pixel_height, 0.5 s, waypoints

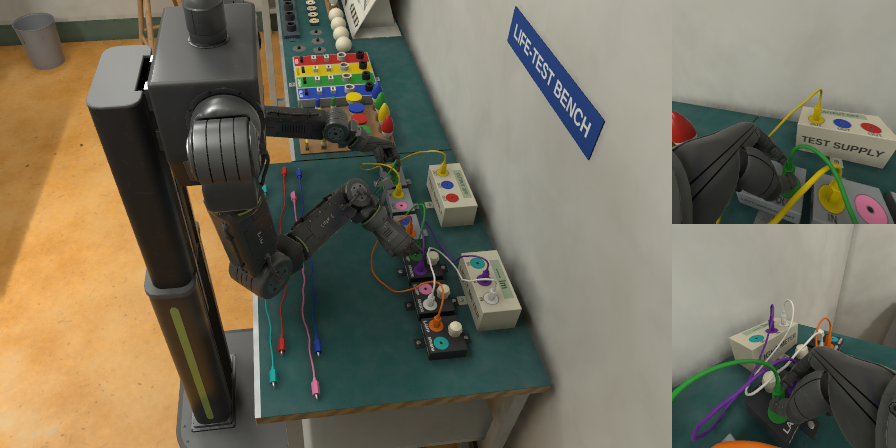R 188 984 897, 59 76 28, 42 0 -91, 2, tips 13 29 104, 13 51 105, 6 37 53, -8 36 47, -18 35 43. L 154 984 1173, 44 75 -49, -75 0 -66, 2, tips 11 -30 104, 13 -52 105, 5 -38 53, -9 -36 47, -18 -35 42. Base. Camera 1050, 0 71 70, 100 0 0

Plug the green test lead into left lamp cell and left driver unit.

R415248056500500500498t500512496i502489496m500500501r500500500l501499501 L392172056500500500498t502488496i502511497m500500500r500500500l501501501 B500500500
